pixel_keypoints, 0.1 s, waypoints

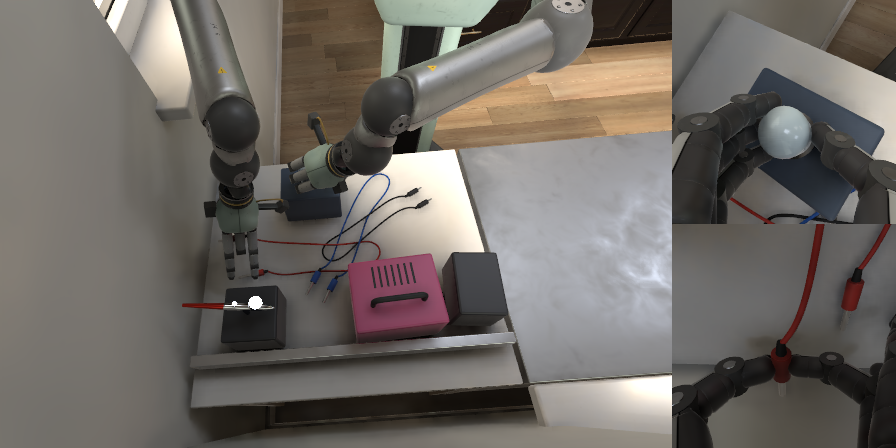R -209 33 736, -21 56 80, 26 82 -51, 8, tips 0 -15 129, 23 87 142, 0 10 130, -23 78 145. L -60 -104 725, -46 3 89, 83 -35 44, 31, tips 0 29 144, 23 -11 146, 0 -20 147, -23 -13 147. Base. Camera 1470, -6 -47 -88

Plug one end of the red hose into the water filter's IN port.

R383426490387483482390493488t500509495i500501499m500485492r500500500 L497410501479422497463429505t500485496i500507497m500511497r500509497 B500500500
